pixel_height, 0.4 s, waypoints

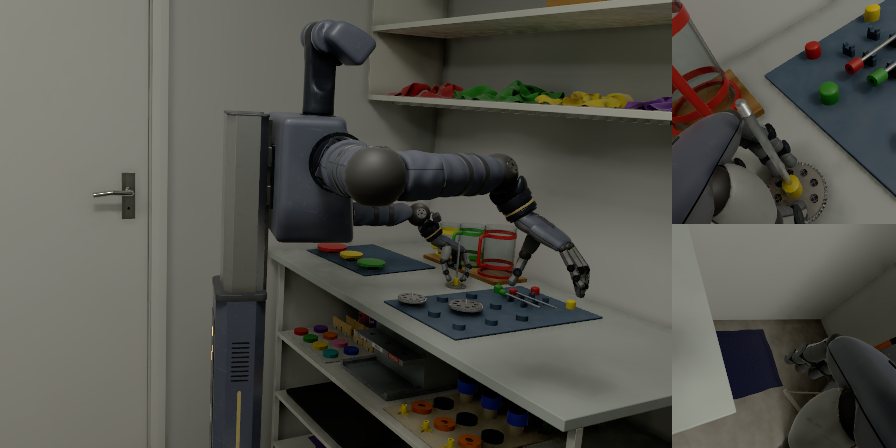R 400 324 1236, 0 100 0, 96 0 -29, 96, tips 15 -12 123, 21 106 124, 4 106 125, -13 107 122, -28 104 102. L 394 535 2069, 8 94 -34, -97 0 -22, 30, tips 15 -24 124, 23 -69 125, 6 -69 125, -10 -41 65, -22 -40 58. Base. Camera 565, 1 19 98, 100 -5 0

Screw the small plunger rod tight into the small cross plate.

R545283240 L455276029500500500494t500496500i500504500m500504500r500501501l501501502
